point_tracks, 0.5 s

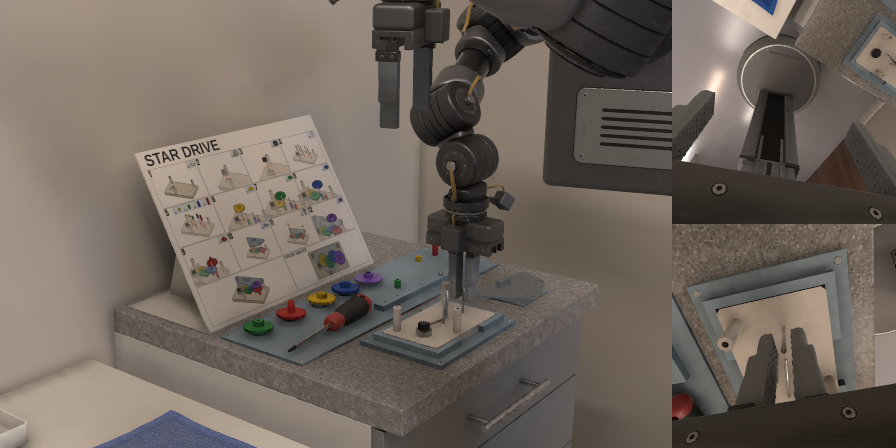R 197 105 1540, 1 96 29, 78 17 -60, 14. L 81 -133 1140, 0 96 29, 37 -27 89, 110. Camera 593, 0 -96 -29
0: (464.6, 216.3, 1.505)
1: (452.9, 288.1, 1.550)
2: (471.5, 292.8, 1.530)
10: (407.0, 0.6, 1.106)
11: (421.7, 98.5, 1.198)
12: (387.2, 117.1, 1.082)

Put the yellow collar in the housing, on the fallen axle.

0: (462.1, 180.9, 1.507)
1: (448.1, 253.1, 1.554)
2: (471.5, 258.4, 1.529)
10: (407.0, 0.6, 1.106)
11: (421.6, 98.5, 1.198)
12: (387.2, 117.1, 1.082)
